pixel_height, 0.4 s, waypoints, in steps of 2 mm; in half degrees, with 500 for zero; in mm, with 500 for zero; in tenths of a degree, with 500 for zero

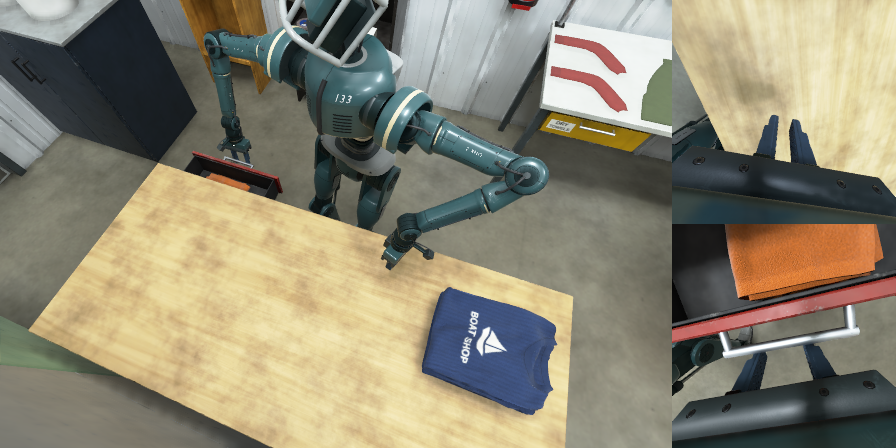R -468 1215 979, -1 98 -20, -94 6 34, 50. L 153 1015 389, -12 98 -13, -65 -17 -74, 17. Base. Camera 1936, -2 88 47, 100 3 0

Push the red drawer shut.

R231177359485500507500 L391262461
